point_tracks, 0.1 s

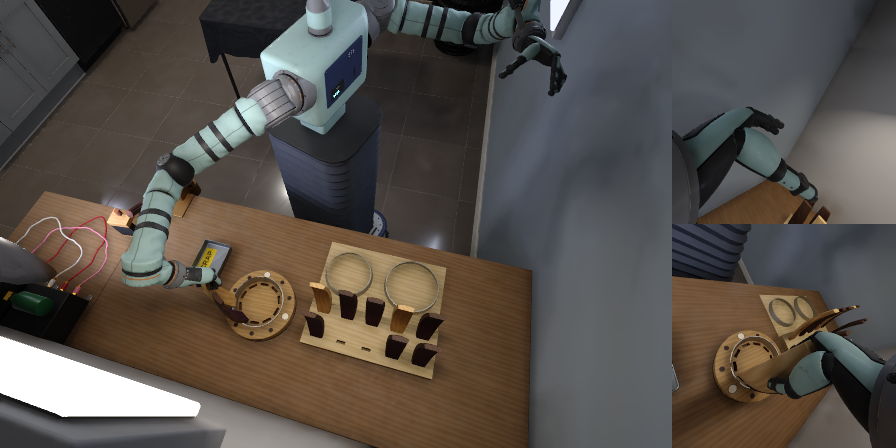R -334 158 927, -10 49 86, 98 -9 16, 8, tips 13 27 105, 17 48 105, 4 48 105. L 388 -290 716, -58 80 -15, -76 -45 47, 81, tips 13 10 103, 18 -89 104, 3 -89 105. Base. Camera 1115, -5 -48 -88
0: (195.9, 265.7, 0.823)
1: (201.4, 284.2, 0.924)
2: (212.6, 282.9, 0.929)
3: (0.013, 0.027, 0.105)
4: (0.017, 0.048, 0.105)
5: (0.004, 0.048, 0.105)
10: (555.4, 36.7, 0.735)
11: (502.6, 73.3, 0.740)
12: (553.0, 86.4, 0.693)
13: (0.013, 0.010, 0.103)
14: (0.018, -0.089, 0.104)
15: (0.003, -0.089, 0.105)
base: (0.000, 0.000, 0.000)

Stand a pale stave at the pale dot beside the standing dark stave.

0: (195.5, 267.0, 0.824)
1: (202.2, 285.2, 0.926)
2: (210.2, 284.3, 0.929)
3: (0.014, 0.042, 0.100)
4: (0.017, 0.039, 0.102)
5: (0.004, 0.042, 0.103)
10: (555.6, 36.8, 0.735)
11: (502.8, 73.3, 0.740)
12: (553.2, 86.5, 0.693)
